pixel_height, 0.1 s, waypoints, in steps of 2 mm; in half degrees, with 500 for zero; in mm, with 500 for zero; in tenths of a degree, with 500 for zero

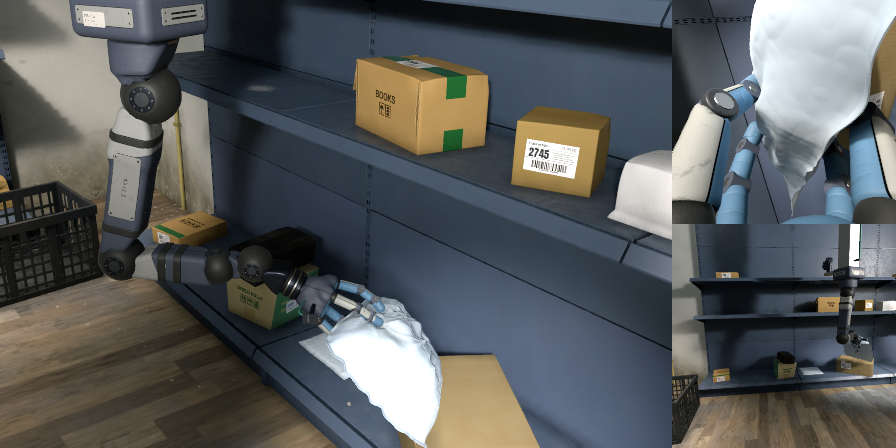R 66 723 1254, 88 47 -9, -26 63 74, 72, tips 0 -34 155, 37 25 151, 10 54 154, -37 -3 154. Base. Camera 1217, 0 38 93, 100 -1 0

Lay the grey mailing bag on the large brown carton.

R366321247500500500486t500526493i481485498m490478499r518502496 B501488509
